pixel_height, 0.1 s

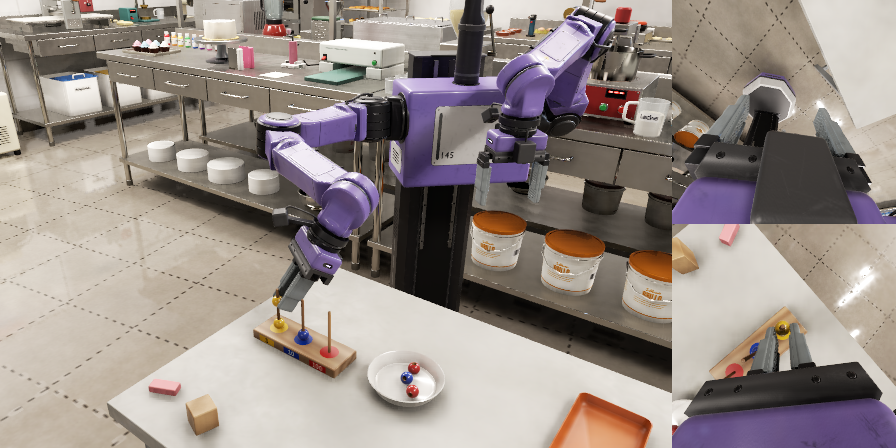R -84 520 795, -53 84 -10, -36 -11 93, 19. L 324 385 942, 0 100 0, -99 0 -14, 94. Camera 595, 0 43 90, 100 -1 0

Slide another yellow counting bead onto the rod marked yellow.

R285306057500500500515 L507195210
